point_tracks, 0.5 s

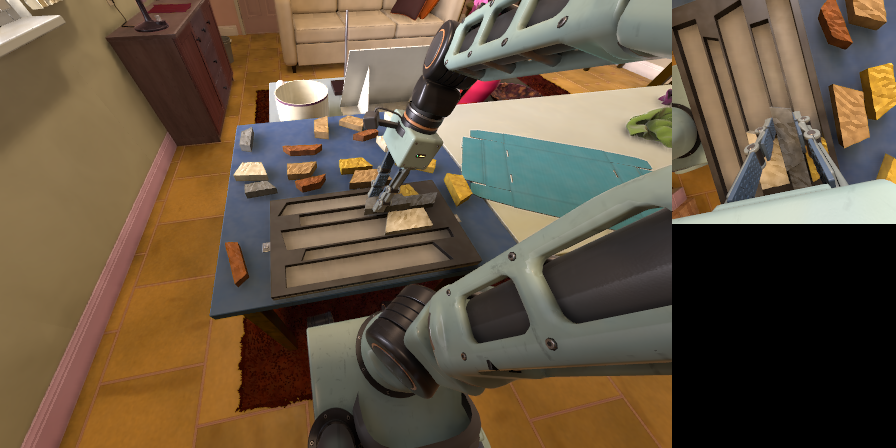R 99 -62 523, -24 60 76, -17 -80 58, 32. Base. Camera 1252, 0 -59 -81
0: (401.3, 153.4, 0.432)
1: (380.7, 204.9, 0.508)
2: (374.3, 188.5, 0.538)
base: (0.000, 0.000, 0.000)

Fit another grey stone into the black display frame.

0: (401.3, 159.1, 0.443)
1: (380.5, 206.7, 0.523)
2: (375.7, 194.1, 0.547)
